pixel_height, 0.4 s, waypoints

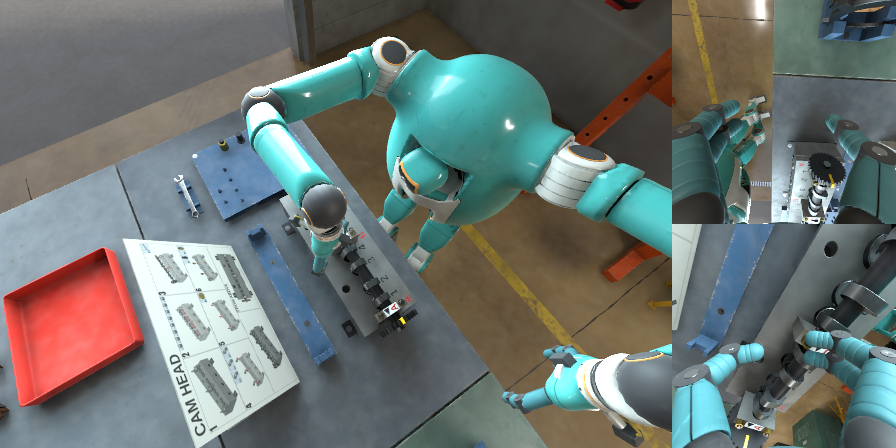R -22 668 228, 0 100 1, 39 -1 92, 40, tips 0 -29 130, 12 28 131, -12 27 131. L 338 594 -28, 1 100 0, -85 1 -53, 95, tips 0 57 145, 12 -56 146, -12 -56 147. Base. Camera 822, -1 91 41, 100 1 0

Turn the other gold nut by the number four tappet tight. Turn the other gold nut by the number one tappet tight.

R328252150t500500499i500501501m500500500 L533378228500500500501t500500500i500500500m500500500
